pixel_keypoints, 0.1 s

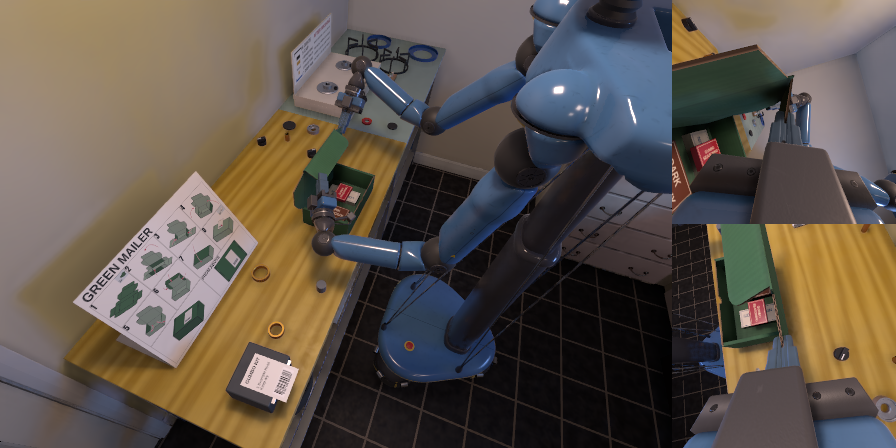R 20 -349 1292, -32 92 25, -89 -37 24, 2. L -45 -146 1108, -5 -90 43, 45 -40 -80, 2. Base. Camera 1003, 3 -62 -79

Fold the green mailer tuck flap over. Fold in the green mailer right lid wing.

R515309500506358501503358499 L489473478486424493485428487 B500500500
